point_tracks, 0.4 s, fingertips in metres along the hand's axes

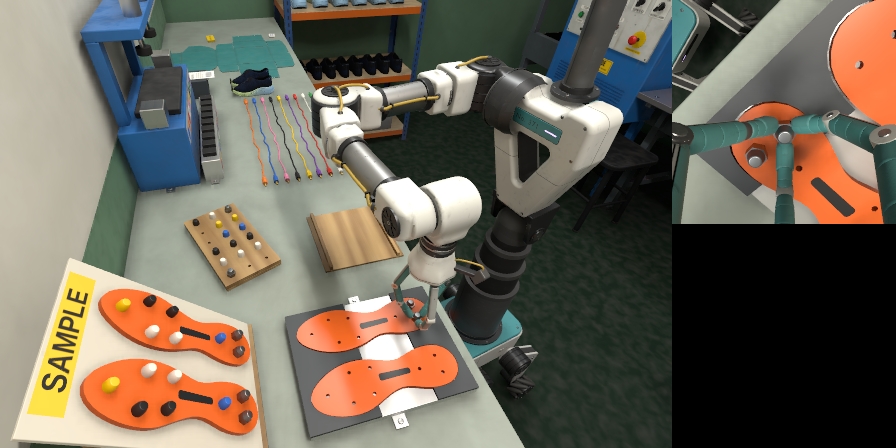R 166 187 769, -1 74 67, -84 36 -41, 12, tips 0 -12 199, 11 7 199, -11 7 199. Base. Camera 1529, 2 -74 -67
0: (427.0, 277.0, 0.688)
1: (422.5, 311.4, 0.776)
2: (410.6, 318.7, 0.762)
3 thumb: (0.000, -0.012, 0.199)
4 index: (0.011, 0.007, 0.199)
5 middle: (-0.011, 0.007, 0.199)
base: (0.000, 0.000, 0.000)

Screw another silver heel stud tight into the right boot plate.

0: (426.8, 276.9, 0.688)
1: (421.3, 315.6, 0.768)
2: (411.4, 314.5, 0.770)
3 thumb: (0.000, 0.002, 0.194)
4 index: (-0.007, -0.003, 0.192)
5 middle: (0.006, -0.004, 0.192)
